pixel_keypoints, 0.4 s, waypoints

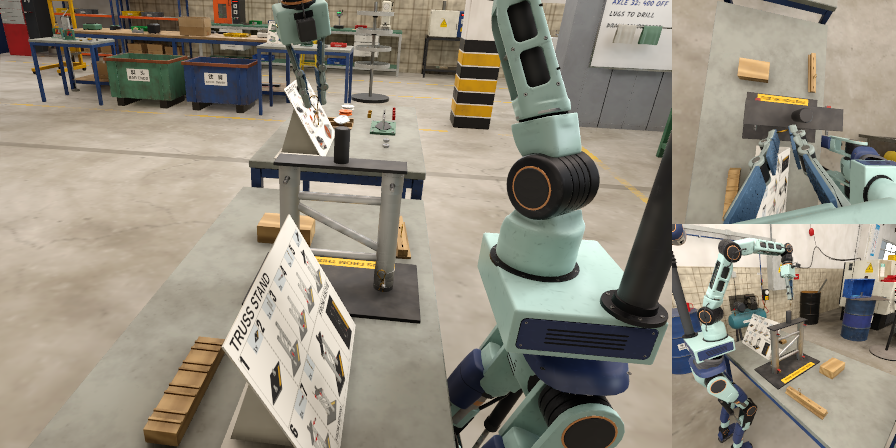R -46 -267 1003, 12 75 65, 96 -26 13, 19. Base. Camera 671, 4 -91 -42

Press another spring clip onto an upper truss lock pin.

R430297518440374525449372518 B500500500
